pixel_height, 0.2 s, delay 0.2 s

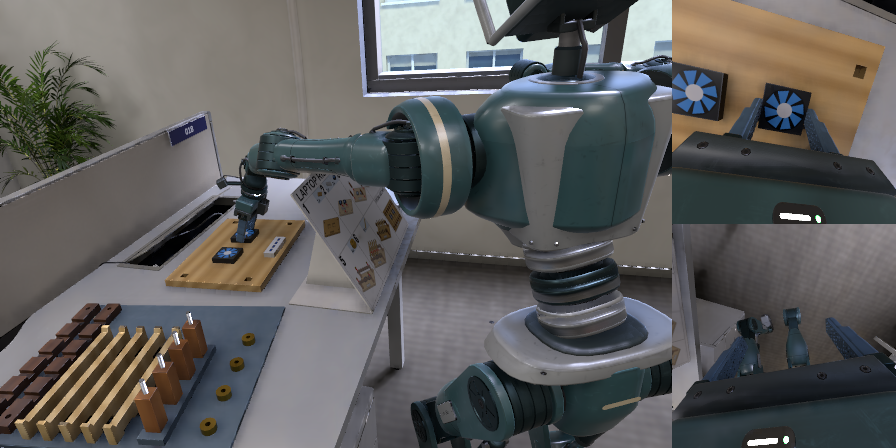R 390 396 1046, 0 100 0, 98 0 22, 110. L -300 566 1186, -33 94 8, 24 0 97, 59. Base. Camera 605, -4 43 90, 100 9 0

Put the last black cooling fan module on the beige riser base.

R519168209 L245232037500500500512 B500500500
